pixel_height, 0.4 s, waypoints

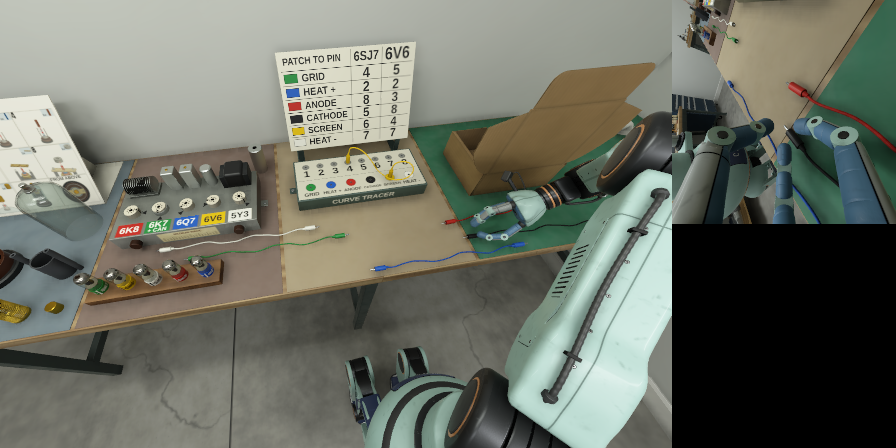R 391 580 384, -78 62 -11, 61 79 8, 28, tips 0 -22 147, 19 11 146, -19 11 147. Base. Head -10 56. Camera 621, 0 83 56, 100 0 0

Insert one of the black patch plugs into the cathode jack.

R477230030500501500489t500503499i496498498m504497498 B500500500
